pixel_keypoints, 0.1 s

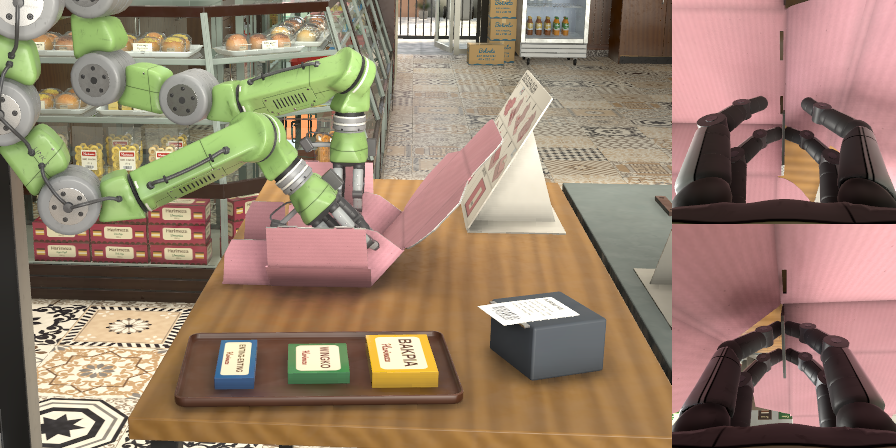R 46 41 1741, 69 71 15, 7 -27 96, 0, tips 18 -6 146, 18 6 146, -18 7 146, -18 -6 146. L 23 -27 1979, -1 97 26, 7 -26 96, 37, tips 18 26 146, 18 -26 147, -18 -7 140, -18 6 141. Base. Camera 571, 0 -96 -27

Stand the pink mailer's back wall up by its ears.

R475459500526539500527534500t500500500i500501500m500501500r500499499 L512382500512472501510484499t500501500i500499500m500516491r500484491 B500500500
